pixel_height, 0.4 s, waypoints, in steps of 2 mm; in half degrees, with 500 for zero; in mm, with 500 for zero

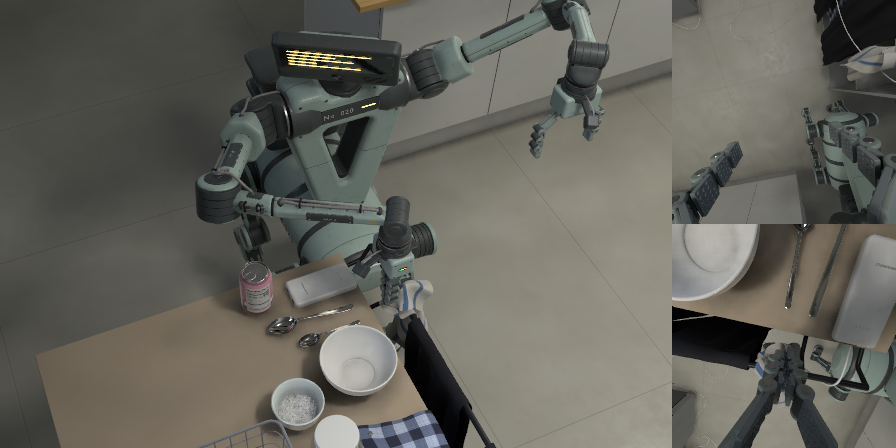R 145 1578 1126, 1 100 -1, -41 1 91, 2. L 497 1387 1371, 0 100 0, -91 0 -41, 116. Camera 2458, 2 77 64, 100 -2 0

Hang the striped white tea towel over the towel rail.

R386308414500500500498 L560145535
